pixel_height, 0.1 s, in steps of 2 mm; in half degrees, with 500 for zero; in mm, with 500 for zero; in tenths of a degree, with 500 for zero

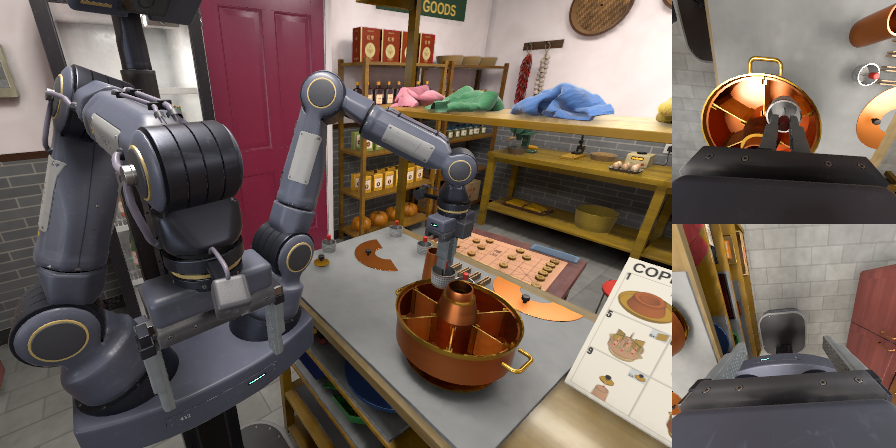R -123 286 269, 0 100 0, -79 0 -61, 110. L 250 384 665, 0 100 0, 82 0 58, 15. Base. Camera 1458, 0 40 92, 100 1 0

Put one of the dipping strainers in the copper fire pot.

R225365586500500500500 L444262535500500500492 B500500500
